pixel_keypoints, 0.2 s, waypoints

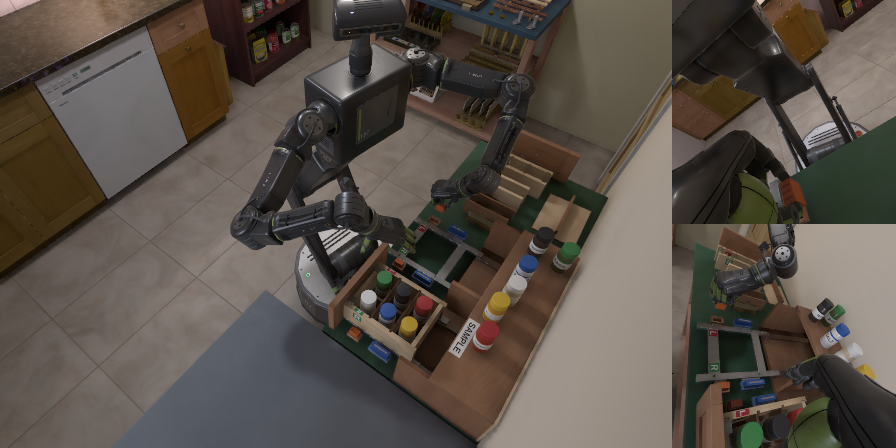R 129 56 1152, 1 60 80, 98 -18 12, 96, tips 15 -12 123, 21 106 124, 4 106 125, -13 107 122, -28 104 102. L 342 -65 1451, 0 60 80, 84 44 -33, 13, tips 15 -26 124, 15 -63 125, 7 -44 63, -10 -43 56, -22 -41 51. Base. Camera 1213, -1 -61 -79

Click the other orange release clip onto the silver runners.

R553488500527537501570526500 L606441495602480496597476494t502475492i504523491m500501501r500500500l501500500 B500500500
